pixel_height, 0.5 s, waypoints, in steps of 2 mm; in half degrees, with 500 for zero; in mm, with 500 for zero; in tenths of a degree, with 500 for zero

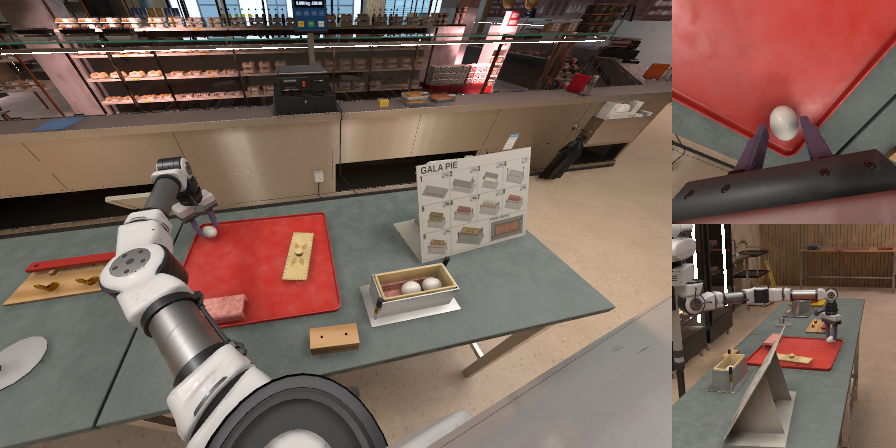R -439 536 549, 0 100 2, -57 1 -82, 45. Base. Camera 1440, 0 69 73, 100 0 0

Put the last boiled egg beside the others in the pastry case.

R207227452500500500494 B500500500
